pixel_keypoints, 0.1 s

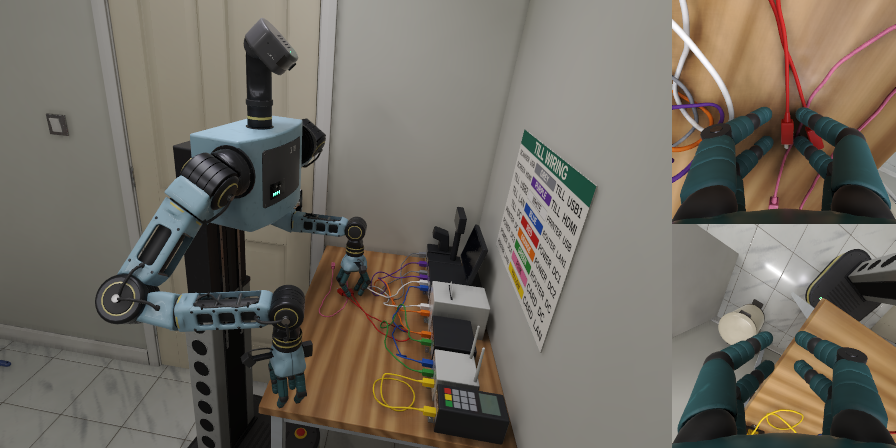R -106 361 886, -6 91 41, -37 -40 84, 22, tips 18 -19 131, 19 19 131, -19 19 131, -19 -19 131. L 57 224 1404, -4 94 33, -96 6 -28, 24, tips 19 20 131, 19 -20 131, -19 -20 131, -19 20 131. Base. Camera 798, 6 -91 -41

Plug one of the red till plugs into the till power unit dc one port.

R451685499454763496447738503t500499500i500501500m500500500r500499500 L520555483511603490524601490i500500500m500501500r500500500 B500500500
